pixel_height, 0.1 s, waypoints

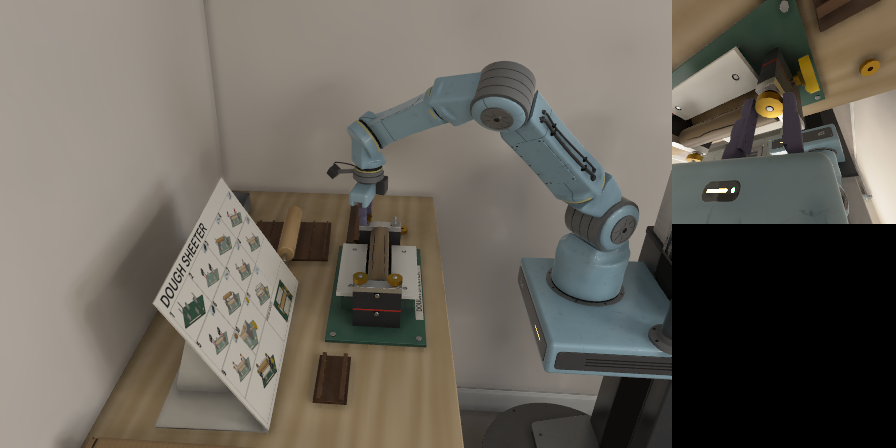R 67 656 1185, 0 100 0, 33 0 94, 30. Base. Camera 783, 0 50 87, 100 1 0

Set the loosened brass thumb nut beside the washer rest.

R365213125500465500489 B500501500
